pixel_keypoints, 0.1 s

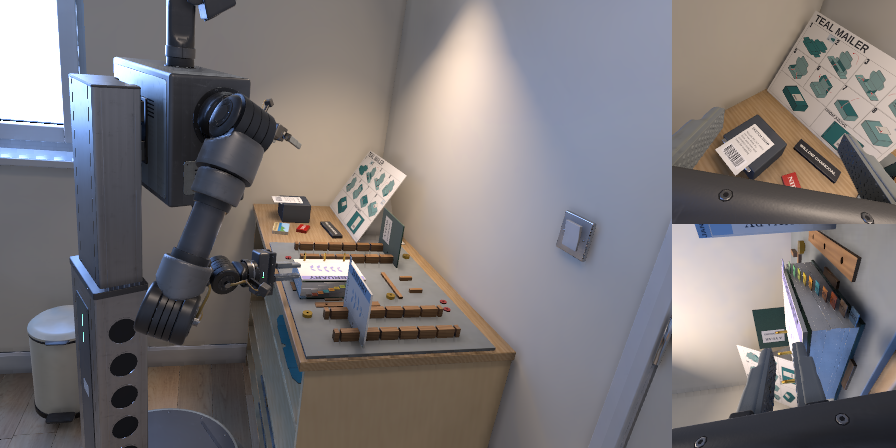R -110 124 1323, 81 0 59, -12 98 15, 18. L -181 -292 1772, 48 29 83, 79 27 -55, 110. Base. Camera 652, 12 -94 -33

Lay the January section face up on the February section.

R412573481453557484452578483 L429354500 B500500500
